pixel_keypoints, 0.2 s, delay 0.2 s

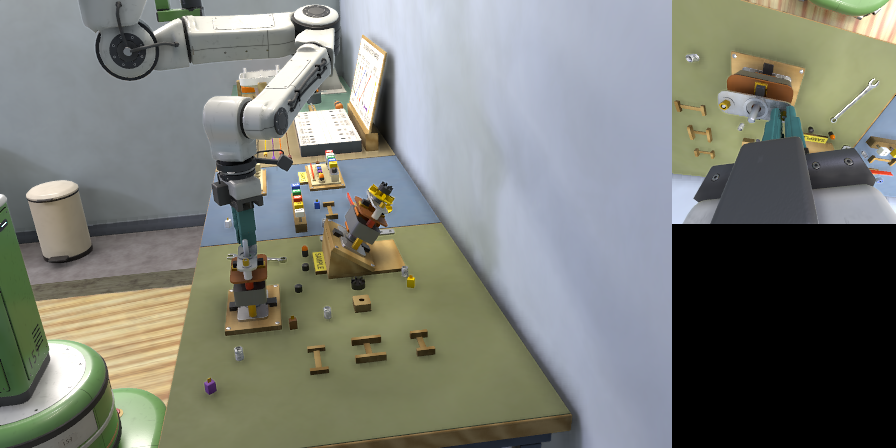R -166 25 1149, 7 91 40, -49 -32 81, 9. Base. Camera 608, -6 -91 -40

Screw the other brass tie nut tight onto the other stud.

R401426500407522503412515497 B500500500
